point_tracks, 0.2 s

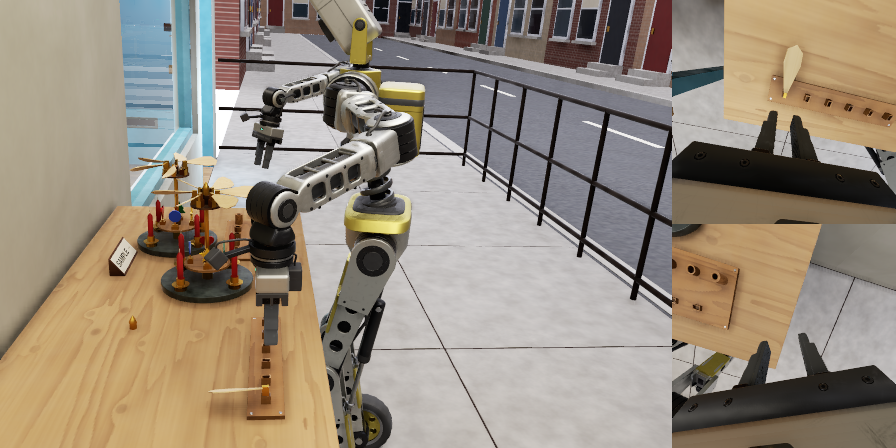R -235 -193 1928, -22 95 20, -59 -29 75, 40. L -102 169 946, -5 94 33, -11 -33 94, 20. Base. Camera 610, 5 -94 -33
0: (268.3, 124.8, 1.904)
1: (265.6, 164.2, 1.906)
2: (256.2, 160.1, 1.951)
10: (271.0, 260.3, 0.906)
11: (269.7, 325.1, 0.965)
12: (270.0, 337.9, 0.927)
base: (0.000, 0.000, 0.000)

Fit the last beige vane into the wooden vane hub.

0: (268.2, 124.8, 1.904)
1: (265.7, 164.2, 1.906)
2: (256.3, 160.1, 1.951)
10: (269.8, 291.3, 0.923)
11: (268.5, 353.3, 0.981)
12: (268.7, 366.9, 0.944)
